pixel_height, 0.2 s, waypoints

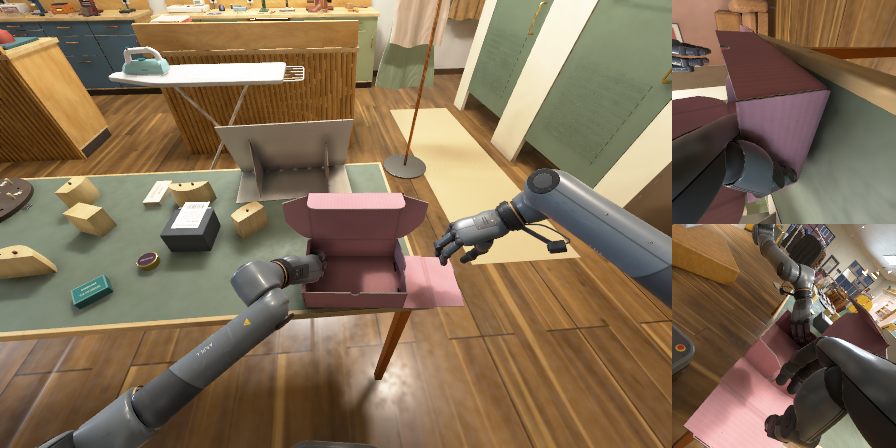R 281 506 381, -13 99 6, -99 -12 -3, 36, tips 17 20 123, 26 73 125, 6 73 125, -13 40 66. L -82 592 425, -14 62 77, -99 -11 -9, 4, tips 21 -46 123, 25 -67 123, 6 -67 123, -14 -66 120. Base. Head 3 46. Camera 626, 0 72 70, 100 0 0

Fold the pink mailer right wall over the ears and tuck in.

R457259116493499500499t500500500i500500500m500500500r500500500 L305265026504501500496t501475487i499510498m500503499r500502499
